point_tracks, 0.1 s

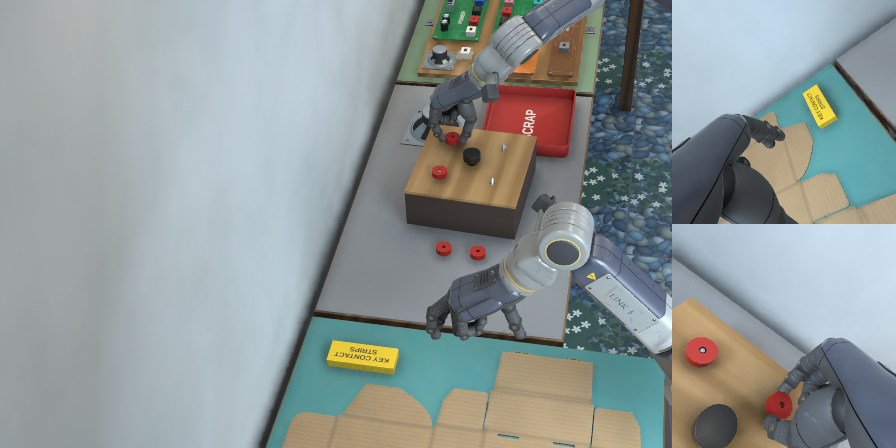R 216 -162 1911, 11 73 68, -96 -11 27, 11, tips 16 29 124, 15 66 126, 6 43 69, -10 40 61, -21 40 55. L 203 151 1474, 10 73 67, 98 4 -19, 96, tips 15 12 123, 23 -106 124, 6 -106 125, -10 -40 66, -21 -39 60. Base. Camera 1288, -10 -73 -67
0: (449.3, 82.6, 1.829)
1: (459.7, 136.3, 1.906)
2: (443.2, 134.8, 1.915)
3: (0.016, 0.029, 0.124)
4: (0.015, 0.066, 0.126)
5: (0.006, 0.043, 0.069)
6: (-0.010, 0.040, 0.061)
7: (-0.021, 0.040, 0.055)
10: (476.1, 270.0, 1.394)
11: (517.9, 331.1, 1.463)
12: (436.4, 326.2, 1.486)
13: (0.015, 0.012, 0.123)
14: (0.023, -0.106, 0.124)
15: (0.006, -0.106, 0.125)
16: (-0.010, -0.040, 0.066)
17: (-0.021, -0.039, 0.060)
base: (0.000, 0.000, 0.000)

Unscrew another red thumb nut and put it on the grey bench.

0: (449.5, 82.7, 1.830)
1: (456.8, 135.1, 1.911)
2: (446.2, 136.7, 1.911)
3: (0.016, 0.042, 0.120)
4: (0.017, 0.052, 0.122)
5: (0.006, 0.043, 0.066)
6: (-0.010, 0.040, 0.058)
7: (-0.021, 0.040, 0.053)
10: (476.3, 270.3, 1.394)
11: (518.1, 331.4, 1.463)
12: (436.6, 326.4, 1.486)
16: (-0.010, -0.040, 0.067)
17: (-0.022, -0.039, 0.060)
